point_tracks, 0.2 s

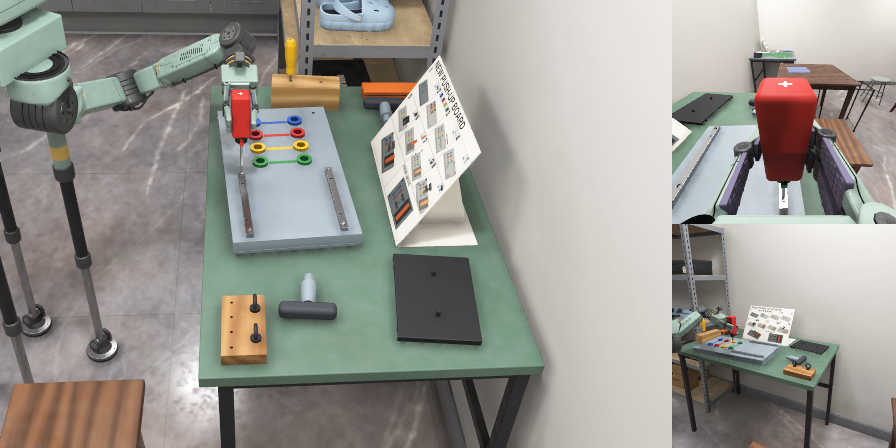R -215 -234 1793, 9 85 -52, -99 2 -14, 41. Base. Camera 1197, 6 -76 -64
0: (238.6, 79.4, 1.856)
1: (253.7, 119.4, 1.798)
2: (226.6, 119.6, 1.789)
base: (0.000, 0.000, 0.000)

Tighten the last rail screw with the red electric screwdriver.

0: (238.6, 81.5, 1.859)
1: (251.8, 121.7, 1.801)
2: (228.6, 121.8, 1.794)
